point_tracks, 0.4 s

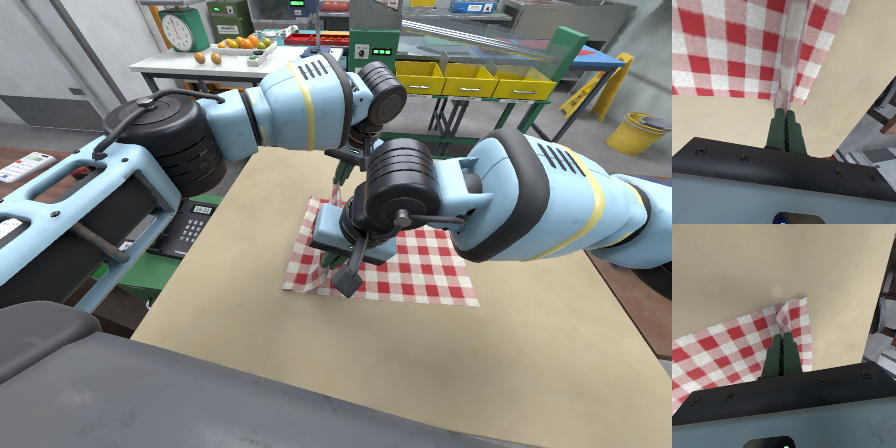R -11 65 391, -36 50 79, -93 -29 -24, 3. L 8 -108 538, -30 51 81, -95 -27 -18, 2. Base. Camera 442, 0 -64 -77
0: (359.8, 227.0, 0.297)
1: (334.8, 261.9, 0.394)
2: (322.7, 258.7, 0.388)
10: (357.5, 137.2, 0.441)
11: (334.1, 176.7, 0.536)
12: (342.9, 179.6, 0.540)
base: (0.000, 0.000, 0.000)

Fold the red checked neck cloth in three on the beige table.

0: (380.6, 243.9, 0.316)
1: (343.7, 270.2, 0.410)
2: (334.1, 266.9, 0.404)
10: (370.1, 151.3, 0.456)
11: (341.5, 184.2, 0.550)
12: (348.7, 187.2, 0.555)
